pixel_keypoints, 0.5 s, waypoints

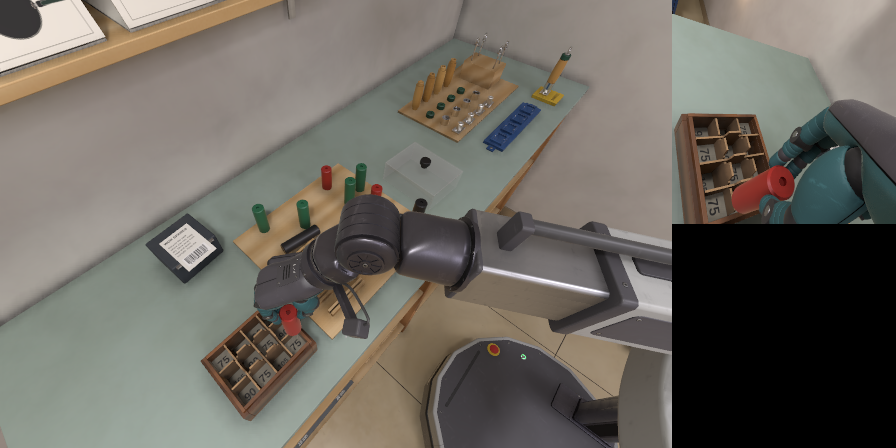R -75 141 493, 0 58 82, -100 1 -1, 22, tips 15 29 122, 24 66 123, 6 66 123, -8 28 64, -17 31 56. Base. Camera 1538, 0 -59 -81

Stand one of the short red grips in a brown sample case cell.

R439593498460639498443639498t500509497i499496499m500494498r500501499l501500501 B500500500
